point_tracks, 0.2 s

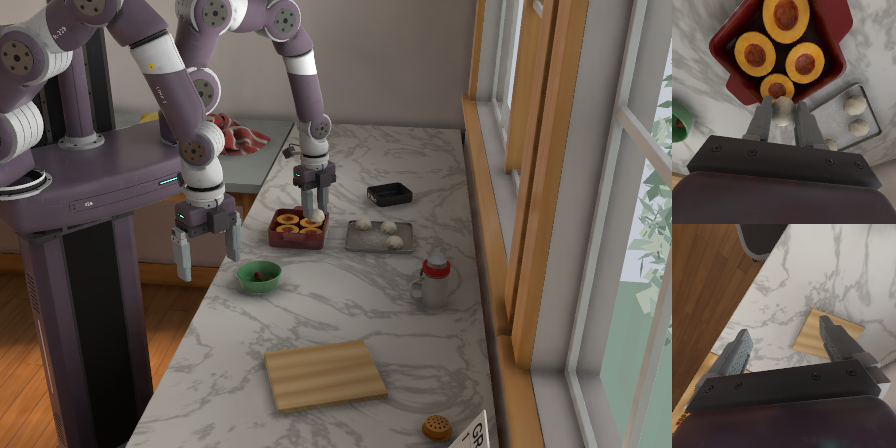R -226 69 1296, -2 90 44, 72 -29 63, 94. L -52 -33 1801, 0 89 45, 80 -27 53, 33. Base. Camera 854, 1 -90 -44
0: (204.0, 200.3, 1.243)
1: (181.0, 272.5, 1.260)
2: (234.2, 251.6, 1.331)
10: (313.5, 164.7, 1.747)
11: (322.9, 207.1, 1.815)
12: (305.3, 212.6, 1.787)
base: (0.000, 0.000, 0.000)

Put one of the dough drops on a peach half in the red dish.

0: (204.0, 200.3, 1.243)
1: (180.9, 272.6, 1.260)
2: (234.2, 251.6, 1.331)
10: (308.7, 164.9, 1.746)
11: (317.6, 207.3, 1.814)
12: (300.5, 212.8, 1.786)
